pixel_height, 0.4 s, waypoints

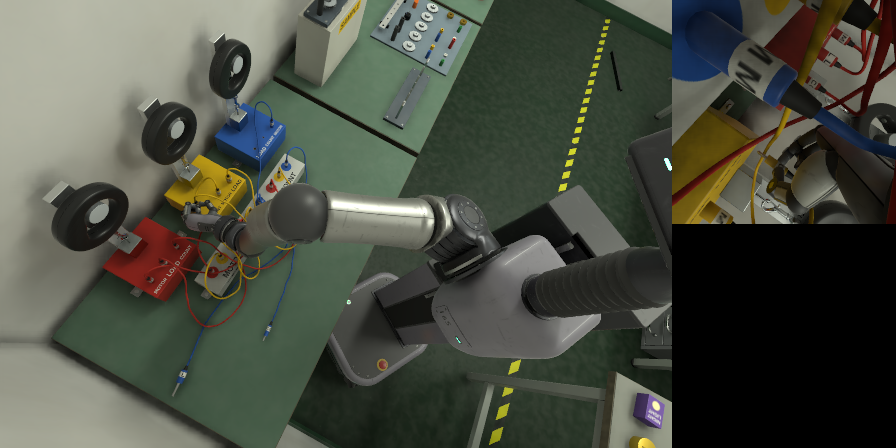R -223 781 340, -36 31 88, -93 -5 -36, 0, tips 14 29 91, 16 44 93, 6 38 53, -9 37 47. Base. Camera 891, 16 92 36, 99 -17 0

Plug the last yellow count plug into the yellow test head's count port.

R201196132500500498500t502513493i503488491m500500500r500500499 B500500500
